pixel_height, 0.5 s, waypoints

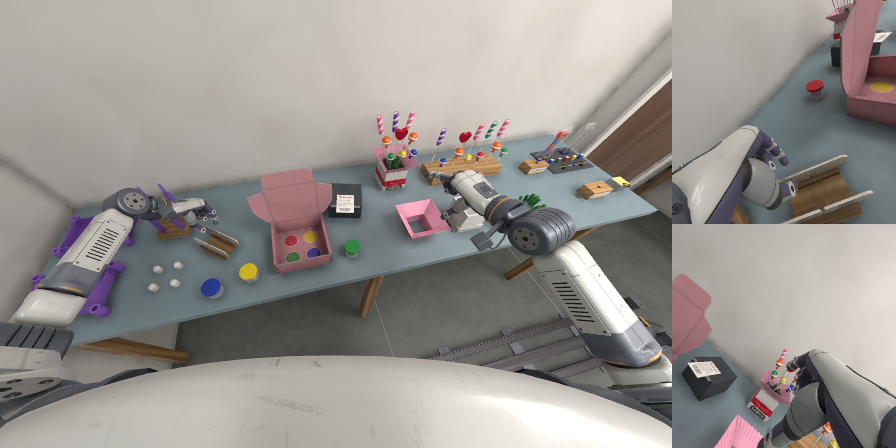R 261 421 398, -26 80 55, -35 -61 72, 72, tips 15 -12 123, 16 105 124, 6 44 74, -10 40 66, -21 39 60. L -410 597 426, 22 97 -10, -35 -2 -94, 12, tips 15 -28 125, 15 -65 125, 6 -44 74, -10 -40 66, -22 -39 59. Base. Head 0 54. Camera 667, 0 81 59, 100 0 0

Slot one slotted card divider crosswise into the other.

R437194246500500500499t500500500i500500500m501499501r499500500l500500500 L213229044500500500501t500500500i500499501m500500500r500501501l500500499 B500500500 E501500
